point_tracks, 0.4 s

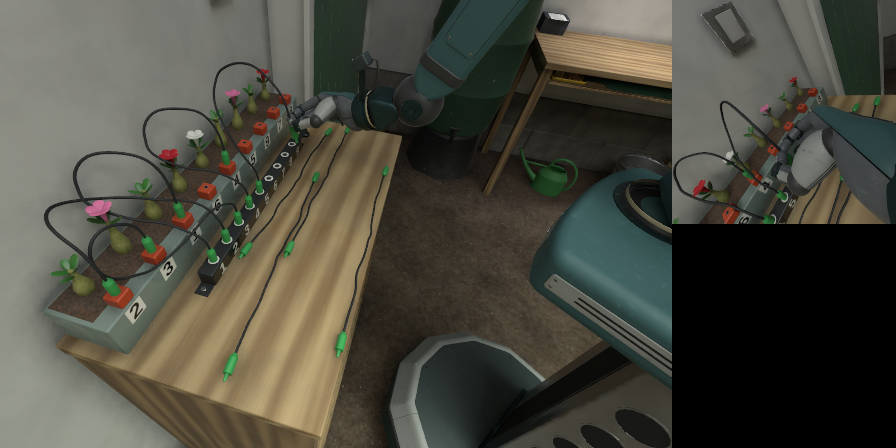R -89 -181 613, -92 39 6, -17 -54 82, 0, tips 18 38 106, 19 52 108, 7 44 68. Base. Camera 1335, 6 -69 -72
0: (346.7, 96.6, 0.606)
1: (286.1, 125.4, 0.605)
2: (285.5, 122.1, 0.622)
3: (0.018, 0.038, 0.106)
4: (0.019, 0.052, 0.108)
5: (0.007, 0.044, 0.068)
base: (0.000, 0.000, 0.000)

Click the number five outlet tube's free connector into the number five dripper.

0: (300.3, 99.0, 0.637)
1: (240.2, 121.2, 0.632)
2: (239.4, 114.8, 0.643)
3: (0.018, 0.042, 0.104)
4: (0.020, 0.047, 0.105)
